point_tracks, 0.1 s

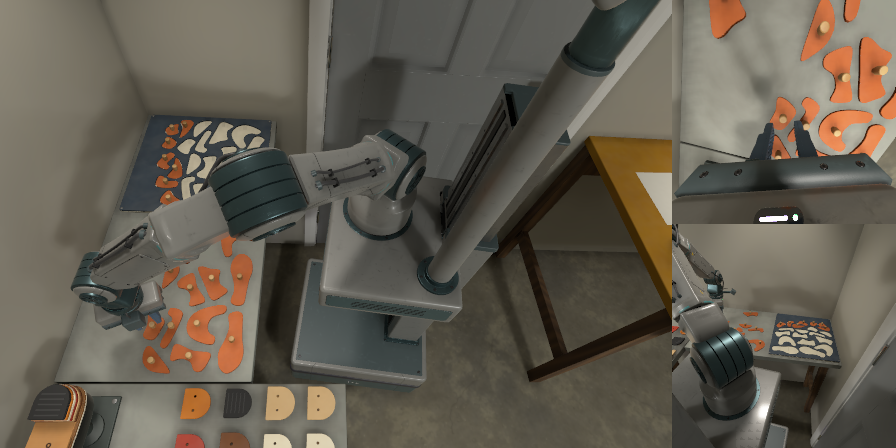R -398 204 824, -7 53 85, 91 -31 27, 28. Base. Camera 1687, 8 -54 -84
0: (124.8, 299.0, 0.723)
1: (134.4, 324.0, 0.818)
2: (158.2, 315.4, 0.831)
base: (0.000, 0.000, 0.000)

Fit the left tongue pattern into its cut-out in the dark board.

0: (125.6, 299.4, 0.725)
1: (134.7, 324.7, 0.819)
2: (158.6, 316.5, 0.832)
